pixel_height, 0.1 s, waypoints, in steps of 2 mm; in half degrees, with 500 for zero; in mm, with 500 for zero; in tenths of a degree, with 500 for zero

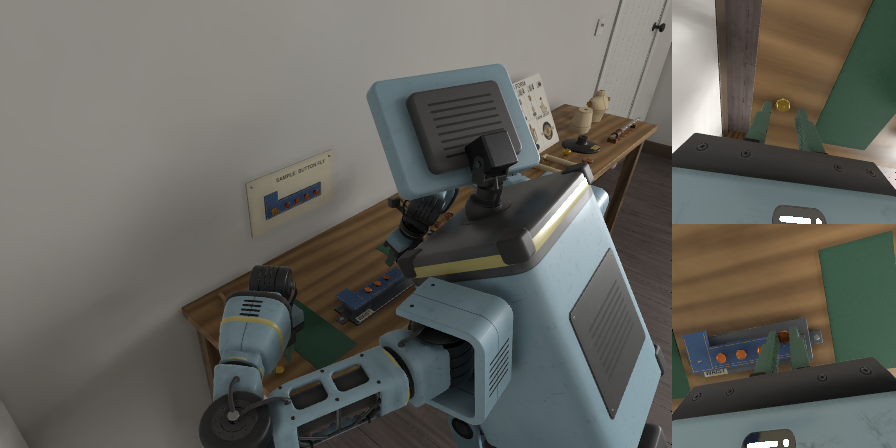R 142 753 1016, -28 92 28, 71 0 71, 15. L -126 789 707, 0 100 0, 72 0 70, 34. Base. Camera 1623, 0 53 85, 100 1 0

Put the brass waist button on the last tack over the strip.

R396264431500500499485 L278361416500499500500 B500500500
